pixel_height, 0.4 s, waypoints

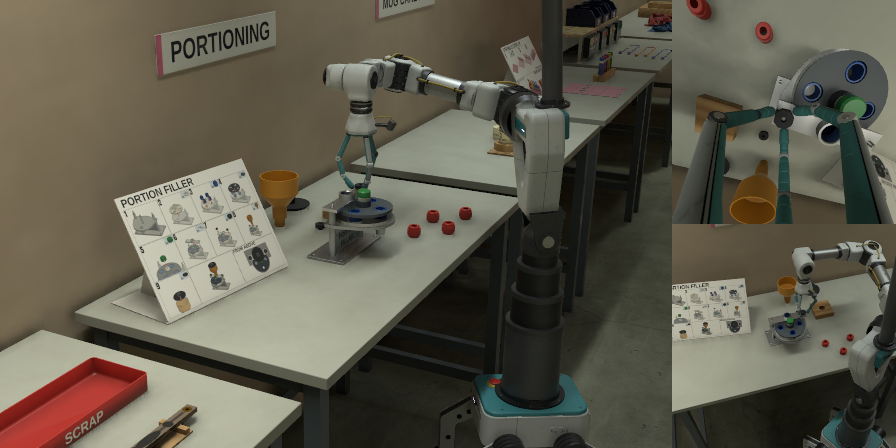R 68 743 2380, 0 100 0, -63 0 -78, 32, tips 0 -22 200, 19 11 199, -20 12 199. Base. Camera 900, 0 34 94, 100 0 0

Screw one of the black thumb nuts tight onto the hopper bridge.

R360184157500500500471t500528490i467481486m533481486 B500500500
